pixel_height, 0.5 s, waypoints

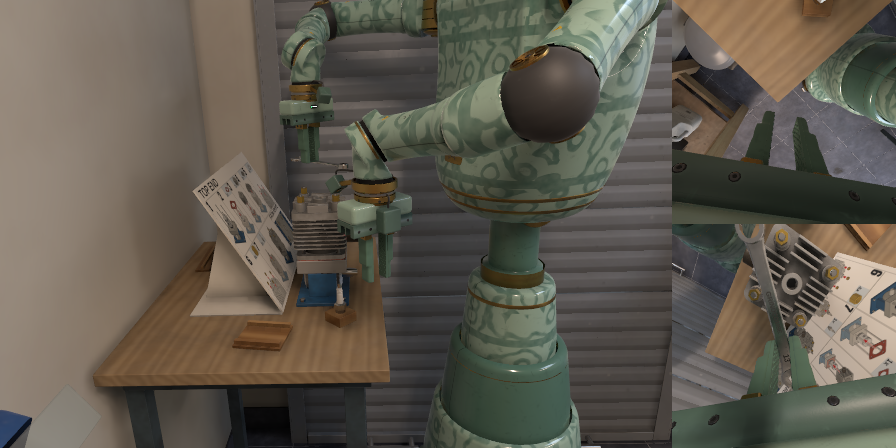R -65 195 1087, 0 100 0, -75 0 -66, 14. L 50 324 751, 0 100 0, 85 0 52, 22. Base. Camera 485, -1 31 95, 100 4 0

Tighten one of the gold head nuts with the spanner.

R308158283500449500486 L376270161 B500500500
